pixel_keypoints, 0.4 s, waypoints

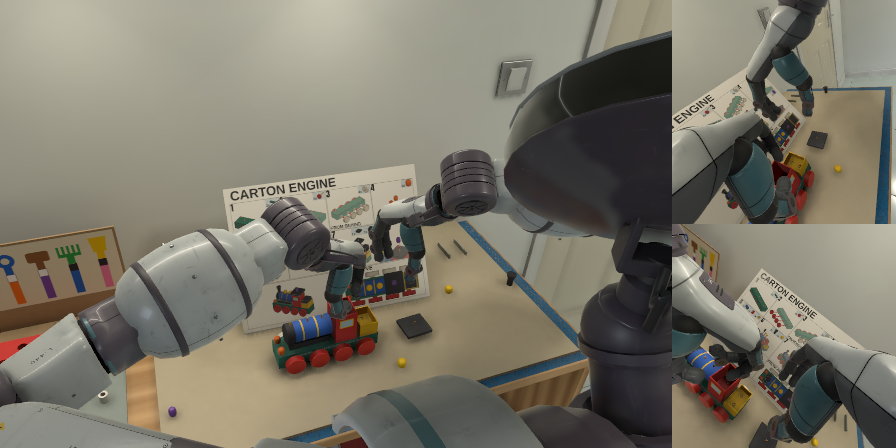R 116 73 1017, -4 84 55, -54 -48 70, 60, tips 22 18 153, 34 98 155, 9 98 155. L 24 144 975, 12 85 51, -34 52 -78, 15, tips 24 -33 133, 26 -83 135, 8 -55 93. Base. Camera 822, 2 -83 -56

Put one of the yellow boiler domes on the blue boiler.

R627429517634526514600496513t500500500i500500500m500500500 L558587536553665547562651536t500500500i500500500m500500500 B500500500
